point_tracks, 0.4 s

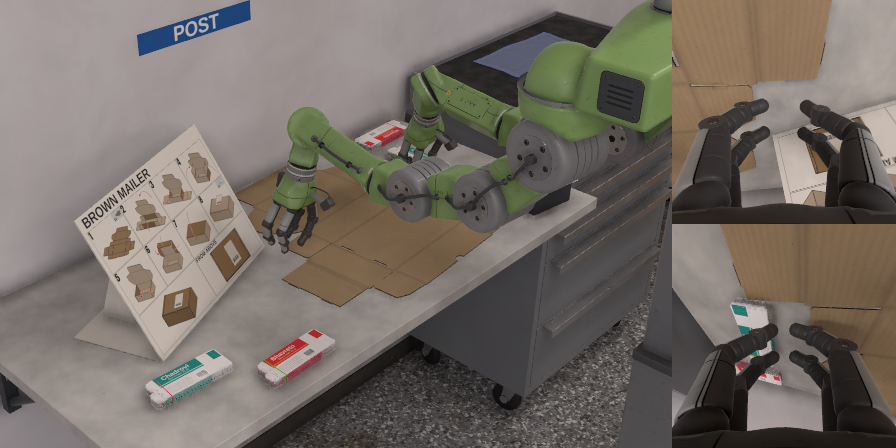R 196 -153 2409, -3 56 83, -67 60 -43, 12, tips 18 -14 147, 18 14 147, -18 14 147, -18 -14 147. L -101 31 2100, -20 85 48, -61 28 -74, 34, tips 18 25 147, 18 -25 147, -18 -25 147, -18 25 147. Base. Camera 1161, 0 -86 -51
0: (423.7, 125.5, 2.309)
1: (422.6, 154.2, 2.415)
2: (414.0, 161.9, 2.402)
3: (0.018, -0.014, 0.147)
4: (0.018, 0.014, 0.147)
5: (-0.018, 0.014, 0.147)
6: (-0.018, -0.014, 0.147)
10: (296.3, 187.4, 2.042)
11: (277.2, 242.1, 2.080)
12: (294.3, 234.6, 2.120)
13: (0.018, 0.025, 0.147)
14: (0.018, -0.025, 0.147)
15: (-0.018, -0.025, 0.147)
16: (-0.018, 0.025, 0.147)
base: (0.000, 0.000, 0.000)

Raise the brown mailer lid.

0: (422.3, 136.8, 2.326)
1: (421.4, 164.8, 2.432)
2: (412.8, 172.6, 2.418)
10: (295.9, 201.2, 2.059)
11: (277.2, 255.4, 2.097)
12: (294.0, 247.5, 2.137)
